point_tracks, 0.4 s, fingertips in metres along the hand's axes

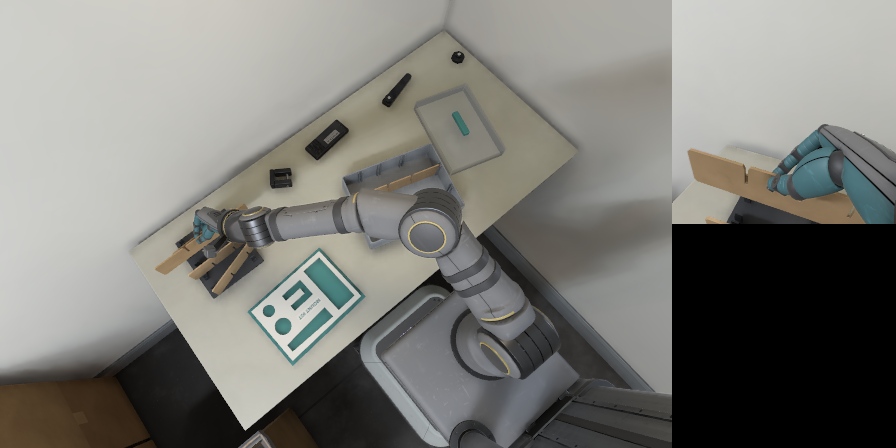R -301 30 901, -50 56 66, -54 -80 27, 0, tips 13 35 105, 14 46 106, 6 37 55. Base. Camera 992, -3 -31 -95
0: (214.7, 204.2, 0.821)
1: (200.1, 240.3, 0.898)
2: (196.0, 232.9, 0.903)
3 thumb: (0.013, 0.035, 0.105)
4 index: (0.014, 0.046, 0.106)
5 middle: (0.006, 0.037, 0.055)
base: (0.000, 0.000, 0.000)

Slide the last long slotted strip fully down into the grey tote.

0: (221.3, 202.2, 0.821)
1: (204.4, 235.8, 0.900)
2: (201.1, 228.1, 0.905)
3 thumb: (0.013, 0.043, 0.102)
4 index: (0.015, 0.037, 0.103)
5 middle: (0.005, 0.037, 0.054)
